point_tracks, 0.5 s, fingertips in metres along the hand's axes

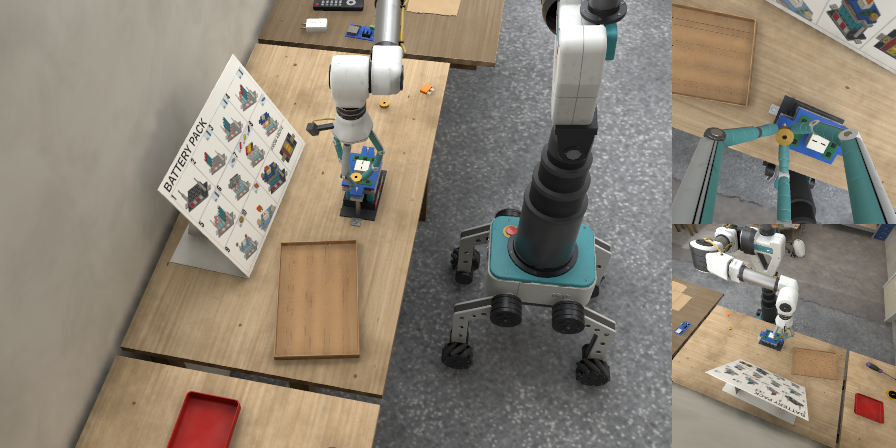R 43 -102 1655, 6 61 79, 34 -76 56, 20, tips 0 -16 199, 14 8 199, -16 9 199. Base. Camera 2176, -6 -61 -79
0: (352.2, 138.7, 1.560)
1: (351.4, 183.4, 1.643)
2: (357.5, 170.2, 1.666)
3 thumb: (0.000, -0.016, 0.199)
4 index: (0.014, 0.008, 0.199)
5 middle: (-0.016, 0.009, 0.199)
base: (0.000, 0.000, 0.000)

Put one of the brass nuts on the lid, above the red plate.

0: (352.9, 148.1, 1.581)
1: (353.6, 189.3, 1.669)
2: (357.0, 180.8, 1.684)
3 thumb: (0.000, -0.011, 0.198)
4 index: (0.006, 0.004, 0.196)
5 middle: (-0.008, 0.005, 0.196)
